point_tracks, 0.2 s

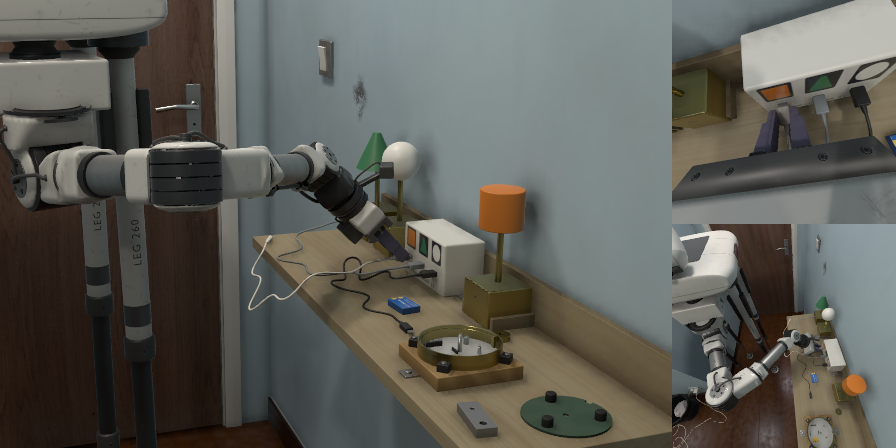R 108 48 1650, 65 63 43, 34 26 -90, 16. Base. Camera 518, 1 -97 -26
0: (353.1, 206.5, 1.598)
1: (393.1, 247.8, 1.666)
2: (401.3, 253.7, 1.633)
base: (0.000, 0.000, 0.000)

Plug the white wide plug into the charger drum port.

0: (359.6, 206.3, 1.602)
1: (401.3, 248.6, 1.662)
2: (406.0, 251.9, 1.644)
